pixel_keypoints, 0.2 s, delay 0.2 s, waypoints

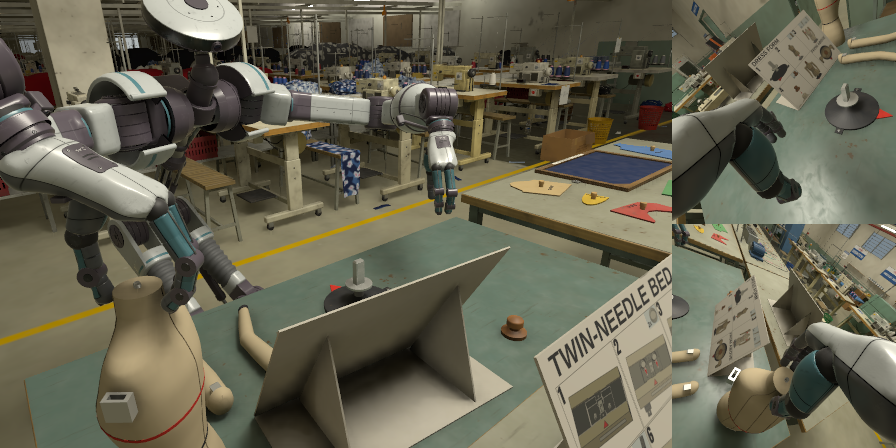R -209 68 487, 3 93 37, 100 -1 -6, 58, tips 21 18 153, 30 96 155, 5 96 154. L 257 -62 1158, 4 92 38, -5 -38 93, 84, tips 21 -5 153, 30 -110 155, 6 -110 154. Base. Camera 593, -3 -93 -38

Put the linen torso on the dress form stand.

R282440503277598503334599504t500506500i500491500m500492500 L601393500594452503604474497t500500500i500500499m500499500 B499500500
